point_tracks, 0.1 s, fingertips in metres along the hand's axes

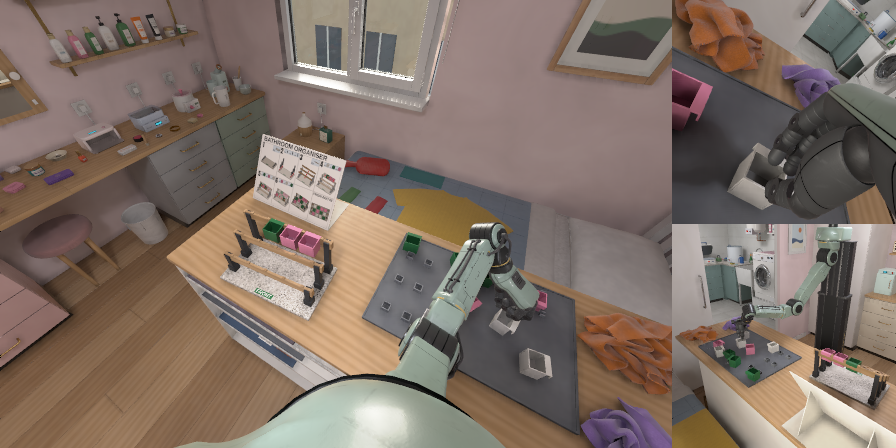R 507 248 788, 6 73 68, 67 48 -57, 14, tips 19 40 149, 31 73 150, 8 73 150, -13 48 80. Base. Camera 845, 0 -68 -73
0: (522.4, 283.2, 0.706)
1: (499.6, 302.6, 0.798)
2: (511.3, 310.0, 0.779)
3 thumb: (0.019, 0.040, 0.149)
4 index: (0.031, 0.073, 0.150)
5 middle: (0.008, 0.073, 0.150)
6 ring: (-0.013, 0.048, 0.080)
base: (0.000, 0.000, 0.000)

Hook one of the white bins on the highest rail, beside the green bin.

0: (521.5, 283.9, 0.710)
1: (498.9, 303.2, 0.801)
2: (510.6, 310.6, 0.782)
